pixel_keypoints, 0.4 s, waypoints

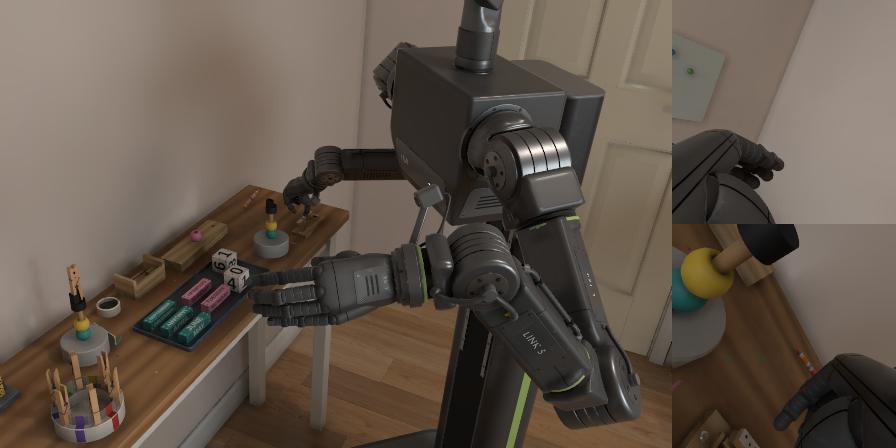R -91 -32 1663, 10 67 74, -90 -25 34, 10, tips 13 24 104, 13 55 105, 6 37 62, -8 34 55, -18 33 50. L -51 53 715, -77 2 64, 62 -20 76, 81, tips 13 10 103, 18 -89 104, 3 -89 105, -11 -90 102, -24 -88 86. Base. Camera 853, 5 -87 -49

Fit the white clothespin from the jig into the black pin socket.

R457444513468496513460493511t500500500i500500500m500499499r500500500l501500499 L542578500 B500500500
